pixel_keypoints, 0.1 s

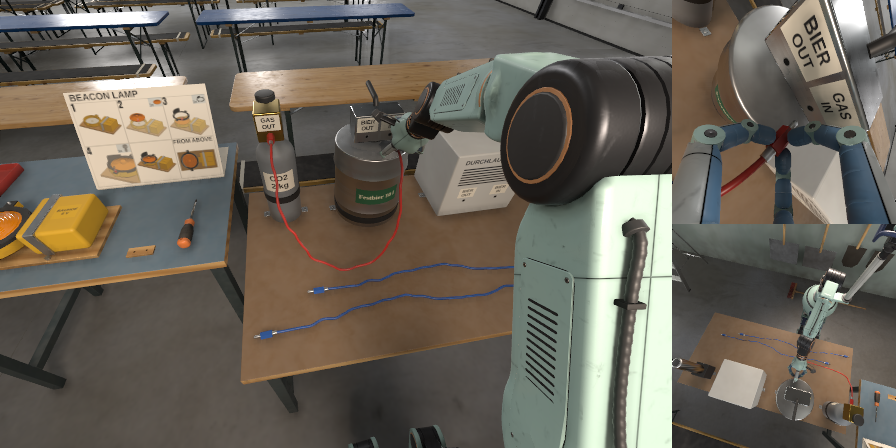R 164 -216 776, -11 -1 99, 79 -61 9, 16, tips 0 -19 132, 12 6 132, -15 7 132. Base. Head -10 48. Camera 755, 0 -67 -74

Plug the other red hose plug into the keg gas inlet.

R574359505555384505561377503t500507495i499499500m506494495 B500500500
